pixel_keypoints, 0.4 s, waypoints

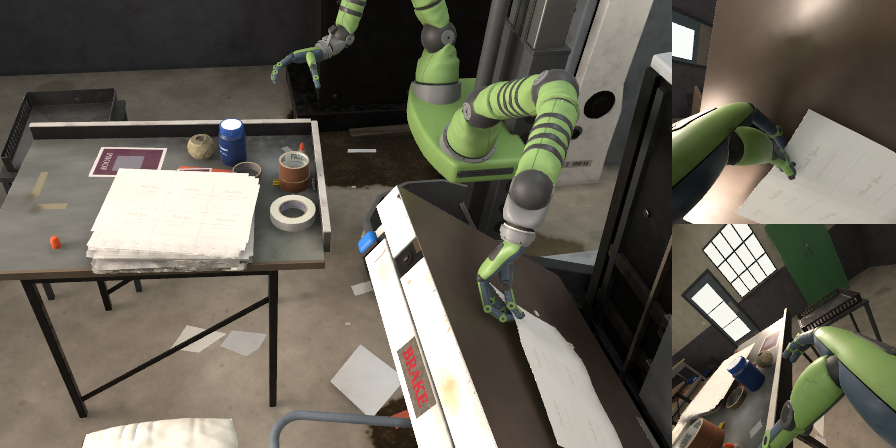R -125 -452 1996, -19 89 -42, -98 -16 10, 118, tips 15 -28 141, 23 110 144, 6 110 144. L 356 176 1241, 39 90 17, 92 -36 -17, 0, tips 15 -35 146, 23 -47 144, 6 -47 144. Camera 1120, 4 -75 -66

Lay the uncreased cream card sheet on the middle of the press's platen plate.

R468244500481292500439283500 L661549498685629498673634499t500503500i500498500m500497500
